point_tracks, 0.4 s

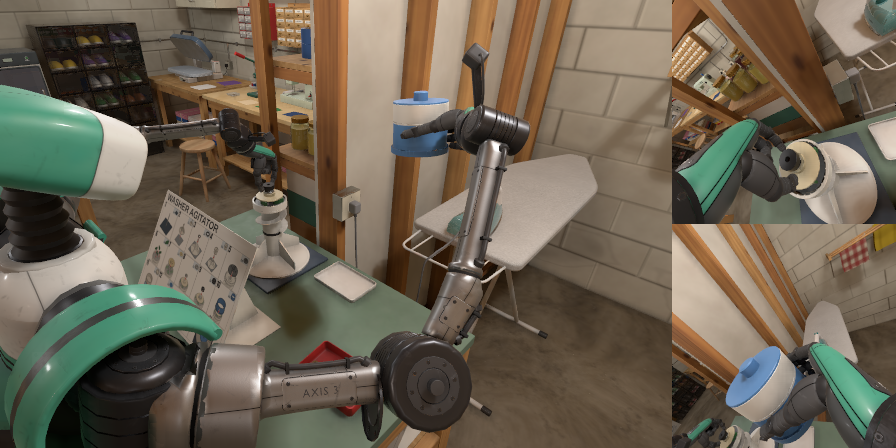R 171 -177 736, -60 -4 80, 76 -31 56, 91, tips 15 -11 123, 20 95 126, 3 95 126, -13 93 122, -28 94 107. L -198 -114 1133, 0 87 50, -45 44 -78, 23, tips 15 -21 124, 14 -75 125, 7 -44 64, -10 -43 56, -22 -41 51. Base. Camera 738, 0 -87 -50
0: (485.9, 115.9, 0.640)
1: (407.5, 132.9, 0.704)
2: (445.4, 122.5, 0.767)
3: (0.015, -0.011, 0.123)
4: (0.020, 0.095, 0.126)
5: (0.003, 0.095, 0.126)
6: (-0.013, 0.093, 0.122)
7: (-0.028, 0.094, 0.107)
10: (262.0, 142.5, 1.073)
11: (261.3, 186.0, 1.116)
12: (270.1, 180.5, 1.149)
13: (0.015, -0.021, 0.124)
14: (0.014, -0.075, 0.125)
15: (0.007, -0.044, 0.064)
16: (-0.010, -0.043, 0.056)
17: (-0.022, -0.041, 0.051)
base: (0.000, 0.000, 0.000)

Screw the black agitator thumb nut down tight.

0: (486.3, 116.0, 0.640)
1: (410.6, 132.1, 0.708)
2: (443.4, 123.1, 0.763)
3: (0.016, 0.024, 0.127)
4: (0.020, 0.076, 0.127)
5: (0.004, 0.083, 0.125)
6: (-0.013, 0.089, 0.122)
7: (-0.028, 0.095, 0.107)
10: (262.9, 142.7, 1.071)
11: (268.6, 185.8, 1.117)
12: (264.7, 180.8, 1.146)
13: (0.015, -0.025, 0.124)
14: (0.015, -0.068, 0.126)
15: (0.006, -0.043, 0.075)
16: (-0.010, -0.040, 0.066)
17: (-0.021, -0.039, 0.060)
